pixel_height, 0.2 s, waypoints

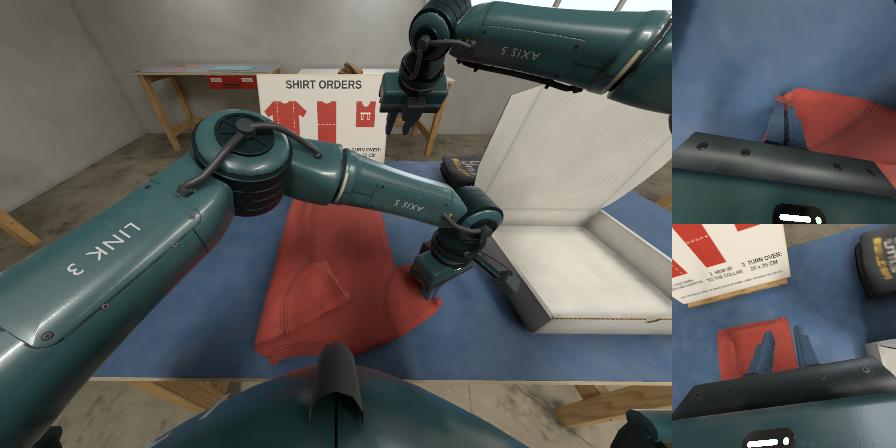R 138 176 518, 0 83 56, 100 0 0, 28. L 192 411 248, 0 100 0, -89 0 -46, 3. Base. Head 0 42. Camera 425, 0 67 74, 100 0 0

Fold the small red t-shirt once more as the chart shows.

R396127248 L428292015500501500498 B500500500
